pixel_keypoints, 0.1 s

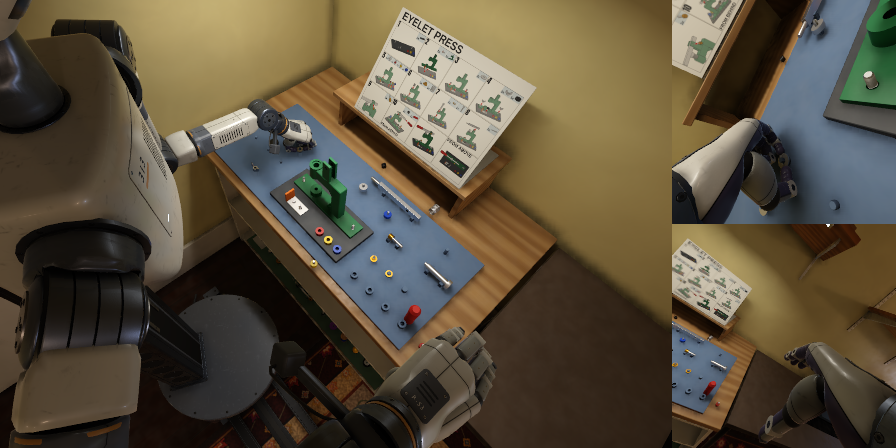R 112 177 457, 23 31 92, 77 -64 3, 96, tips 15 -12 123, 21 106 124, 4 106 125, -13 107 122, -28 104 102. L -121 -249 1252, -9 33 94, -98 15 -14, 9, tips 17 -29 106, 18 -62 107, 6 -43 73, -10 -40 66, -21 -39 59. Base. Camera 961, 5 -52 -86

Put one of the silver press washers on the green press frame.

R588721500t500500500i500500500m500500500r500500500l500500500 L463355491460386492466385491t500497499i500504498m500500497r500500497l501500497 B500500500
